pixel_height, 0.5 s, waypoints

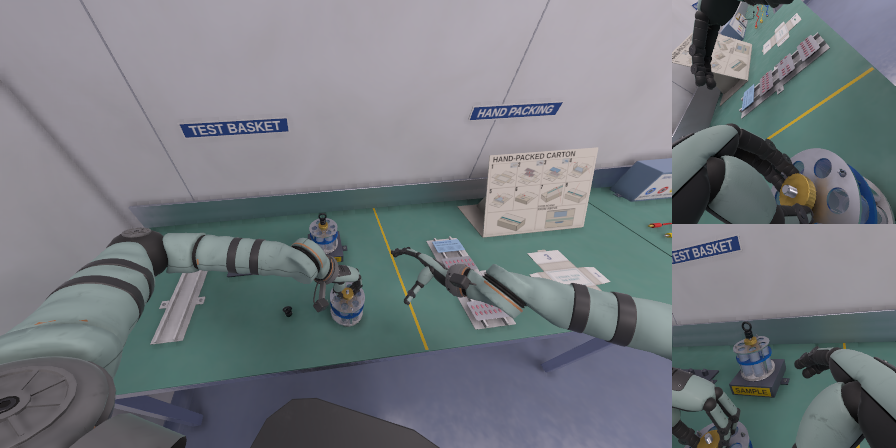R 137 454 301, -81 59 -2, -1 1 100, 81, tips 12 -27 94, 18 105 94, 3 105 95. L 21 535 306, 0 100 -1, -89 -1 -45, 22, tips 12 -21 104, 20 -57 106, 4 -55 105. Base. Camera 639, -1 69 73, 100 2 0

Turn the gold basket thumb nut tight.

R368295053497468532500t500500500i500500500m500500500 L346290106500500500485t504472489i498518493m500511495 B500500500
